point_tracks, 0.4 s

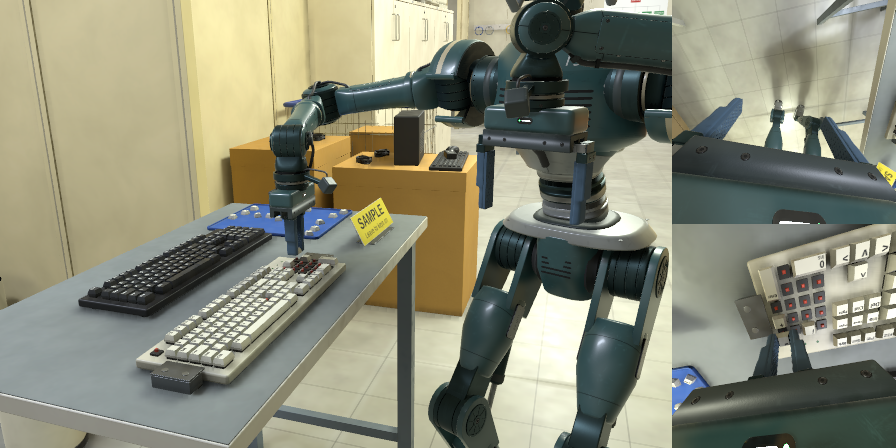R -79 45 1193, 3 96 27, -36 27 -89, 17. L 239 -23 747, 3 96 28, -72 -17 67, 110. Base. Camera 419, -3 -96 -28
0: (291.3, 186.4, 1.160)
1: (298.6, 243.1, 1.210)
2: (290.6, 248.8, 1.176)
10: (534.3, 106.1, 0.714)
11: (481.9, 197.2, 0.791)
12: (580.5, 213.2, 0.704)
base: (0.000, 0.000, 0.000)

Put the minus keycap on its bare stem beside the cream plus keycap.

0: (292.2, 191.5, 1.165)
1: (298.9, 248.1, 1.212)
2: (291.9, 253.3, 1.183)
